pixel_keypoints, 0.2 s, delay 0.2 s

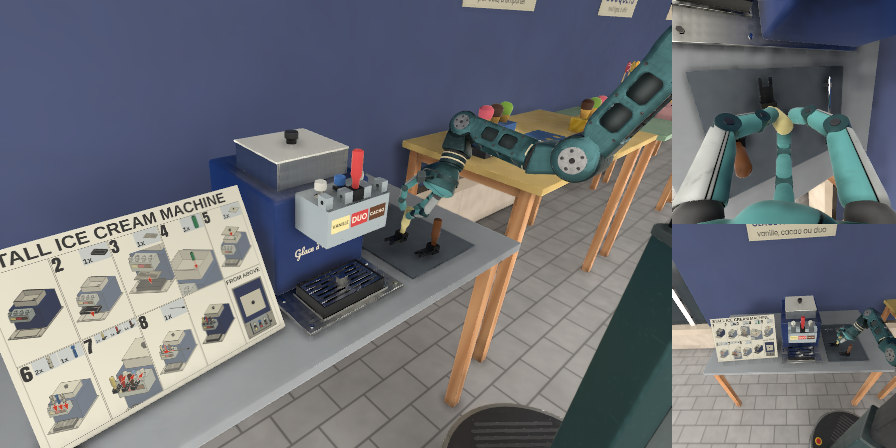R 189 -36 1066, -55 62 56, -6 -70 71, 17, tips 0 -16 152, 13 7 151, -16 10 152. Base. Camera 1312, 5 -88 -47

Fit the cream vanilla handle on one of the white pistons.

R603395422571452442571444433t500514493i485491491m517490490 B500500500
